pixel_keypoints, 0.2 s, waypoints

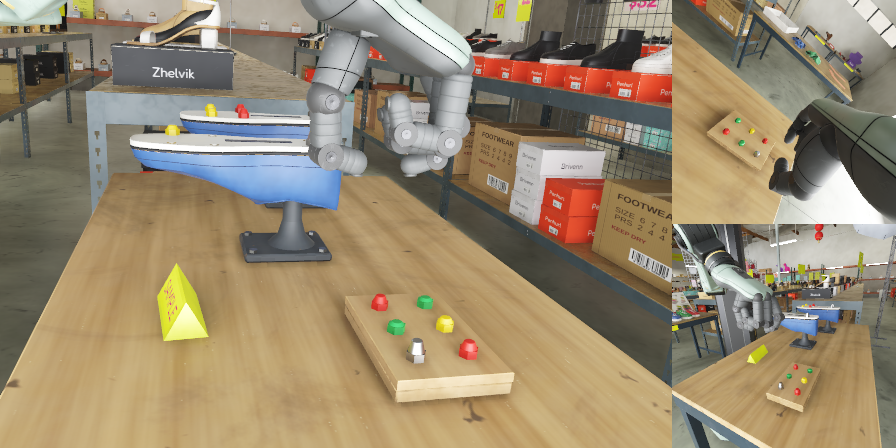R 38 -36 491, -7 96 29, 95 -2 31, 16, tips 22 32 129, 23 81 130, 8 53 89, -13 48 80. Base. Camera 297, 6 -96 -29

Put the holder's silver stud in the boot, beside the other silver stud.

R589263545552486537594483547t500500500i500500500m500500499r500500499 B500500500
